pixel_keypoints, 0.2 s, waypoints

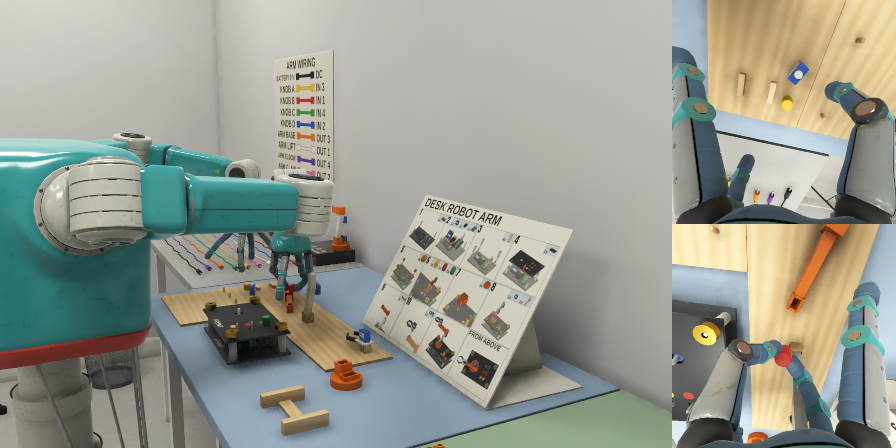R -93 130 1336, 1 98 19, 97 4 -23, 9, tips 0 -12 123, 83 0 119, 0 11 122, -84 0 118. L -219 91 1547, 1 98 20, -7 20 -98, 100, tips 0 57 123, 93 0 112, 0 -56 123, -96 0 108. Base. Camera 450, -1 -98 -19

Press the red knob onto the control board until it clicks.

R448491479446575479454576479t500522485i502500499m500473480r505500503 L409482500405562502415546498t500495500i503500497m500505500r500500500 B500500500
